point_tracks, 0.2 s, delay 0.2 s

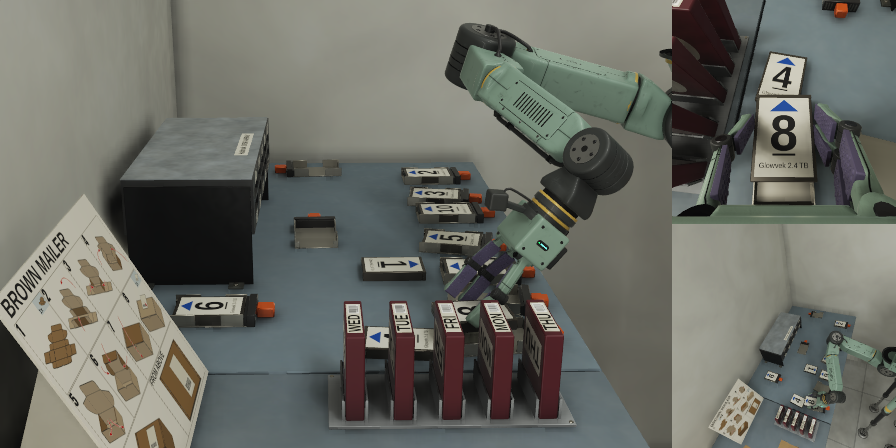R 179 104 1219, -64 75 18, -12 -32 94, 69. Base. Camera 549, 0 -95 -32
0: (531.0, 233.8, 1.198)
1: (478.8, 315.1, 1.177)
2: (461.7, 288.3, 1.261)
base: (0.000, 0.000, 0.000)

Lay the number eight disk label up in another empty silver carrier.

0: (541.5, 237.5, 1.203)
1: (487.7, 316.0, 1.185)
2: (471.2, 292.0, 1.260)
